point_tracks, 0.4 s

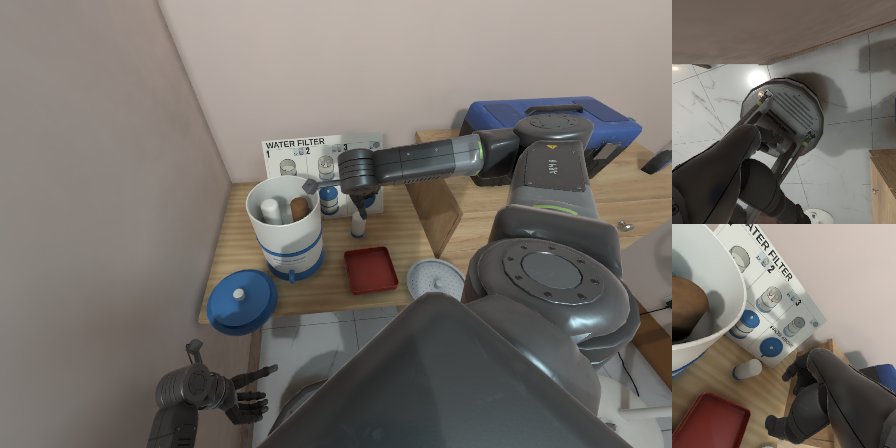R 73 -49 675, 25 63 74, 0 -76 65, 34, tips 16 13 124, 15 80 126, 6 44 74, -10 40 66, -22 39 60. L -175 407 641, 80 7 59, 34 -87 -35, 96, tips 15 12 123, 21 -106 124, 4 -106 125, -13 -107 122, -28 -104 102. Base. Head -39 50. Camera 734, 0 -65 -76
0: (353.6, 169.6, 0.586)
1: (362.9, 212.2, 0.657)
2: (361.5, 197.7, 0.692)
3: (0.016, 0.013, 0.124)
4: (0.015, 0.080, 0.126)
5: (0.006, 0.044, 0.074)
6: (-0.010, 0.040, 0.066)
7: (-0.022, 0.039, 0.060)
10: (215.3, 399.0, 0.571)
11: (272.2, 367.9, 0.621)
12: (261.0, 397.4, 0.662)
13: (0.015, 0.012, 0.123)
14: (0.021, -0.106, 0.124)
15: (0.004, -0.106, 0.125)
16: (-0.013, -0.107, 0.122)
17: (-0.028, -0.104, 0.102)
base: (0.000, 0.000, 0.000)
head: (-0.688, 0.868)

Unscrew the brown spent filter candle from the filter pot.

0: (316.6, 145.5, 0.551)
1: (321.8, 194.3, 0.625)
2: (324.5, 180.3, 0.659)
7: (-0.021, 0.039, 0.060)
10: (215.3, 398.9, 0.571)
11: (272.1, 367.8, 0.621)
12: (261.0, 397.3, 0.662)
